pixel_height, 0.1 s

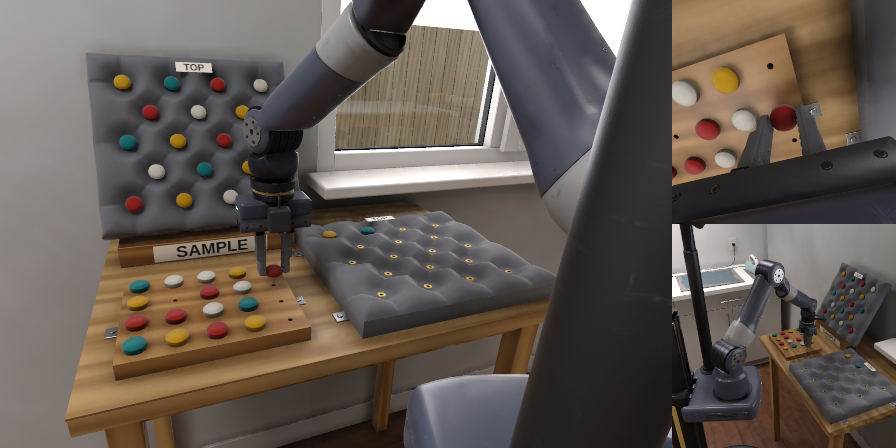R -89 321 608, -1 100 0, 93 1 37, 28. Base. Camera 359, 2 37 93, 100 -5 0

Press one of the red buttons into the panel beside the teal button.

R278249063500500500493 B500500500
